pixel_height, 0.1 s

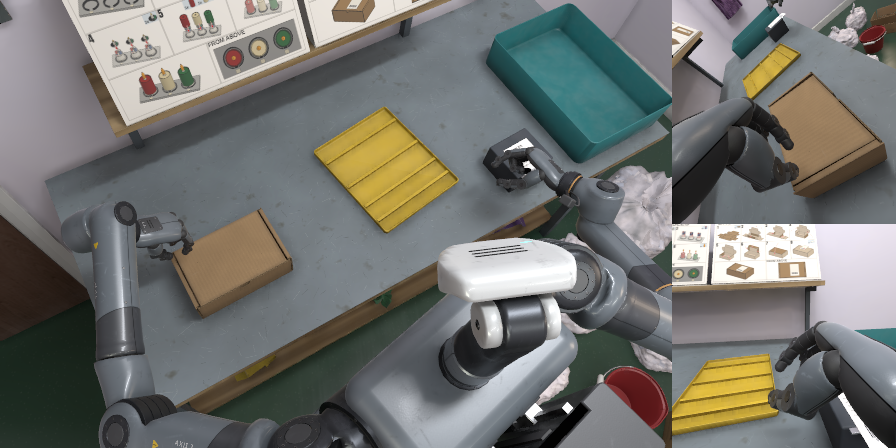R 406 1030 646, -73 67 13, -14 -34 93, 13, tips 17 26 123, 25 67 125, 6 44 75, -13 40 67. L -310 1042 448, 0 100 1, -84 1 -54, 7, tips 17 -30 124, 25 -63 125, 6 -44 75, -13 -40 67. Base. Camera 1189, 2 90 44, 100 -3 0

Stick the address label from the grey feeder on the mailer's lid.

R528169158502507504501t500500500i500500500m500500500r500499500 L175250147500500500501t499501500i500500500m500500500r500501500
